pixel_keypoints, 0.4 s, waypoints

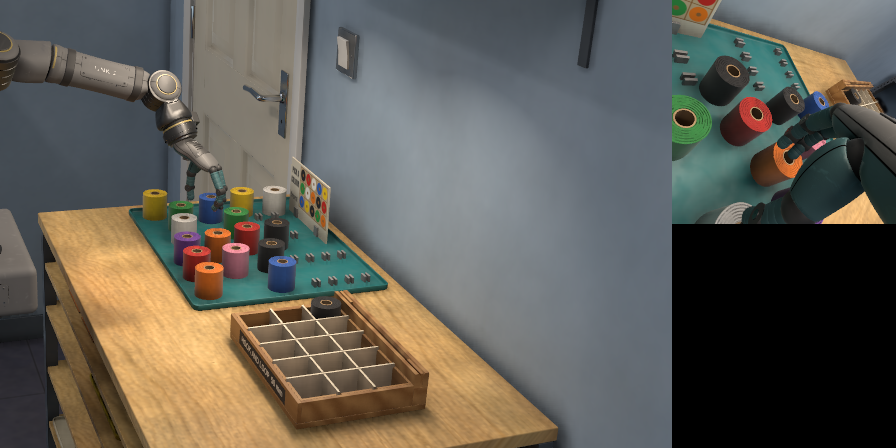R -245 -46 2092, -6 94 35, 79 26 -56, 58, tips 13 4 104, 18 74 105, 3 74 105. Base. Camera 803, 7 -93 -35

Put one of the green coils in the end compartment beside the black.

R348361535332442535363458534t500500500i500500500m500500500
